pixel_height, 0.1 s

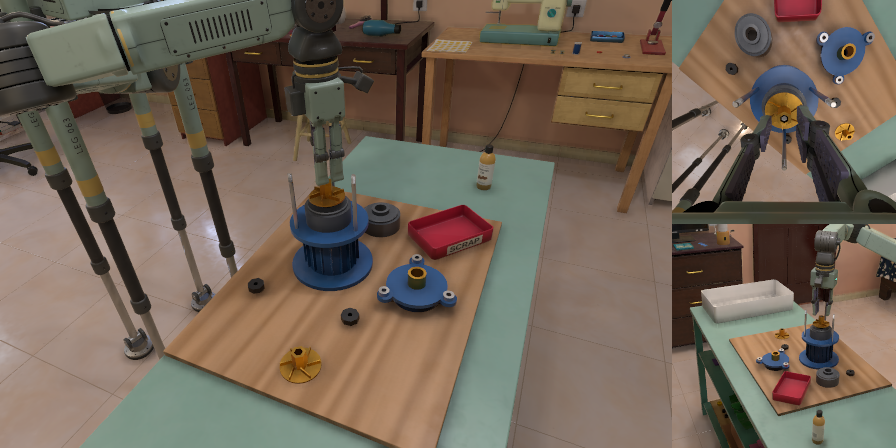R -40 353 655, 0 100 0, 36 0 -93, 32. Base. Camera 572, -4 58 81, 100 6 0

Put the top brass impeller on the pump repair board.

R324176200 B500500500
